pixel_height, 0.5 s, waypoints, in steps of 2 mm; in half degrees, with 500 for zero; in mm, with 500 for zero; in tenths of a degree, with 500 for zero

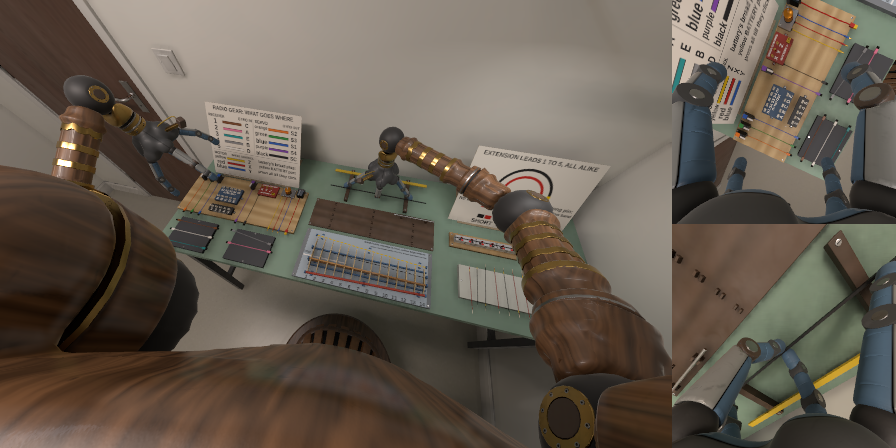R 183 785 609, 0 100 0, 24 0 97, 1, tips 0 -10 179, 141 0 162, 0 10 179, -140 0 163. L -486 572 560, 32 94 13, 79 -18 -59, 195, tips 0 110 179, 110 0 179, 0 -110 179, -110 0 179. Base. Camera 1634, 0 87 50, 100 0 0

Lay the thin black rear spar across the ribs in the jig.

R378188447501500499499t500502499i496500502m500497498r501500501 L194165531 B500500500
